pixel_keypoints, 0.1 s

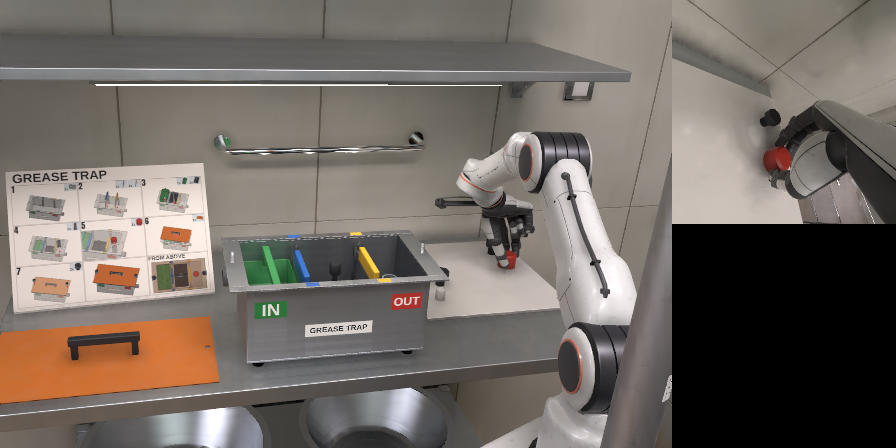R 434 80 1748, 27 91 32, 45 -41 79, 37, tips 21 37 177, 34 96 178, 9 95 178, -14 58 83, -30 58 75. Base. Camera 761, 5 -92 -38

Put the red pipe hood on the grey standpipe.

R660467491667537495672526488t501516496i499492498m500494498r500501497l500501498
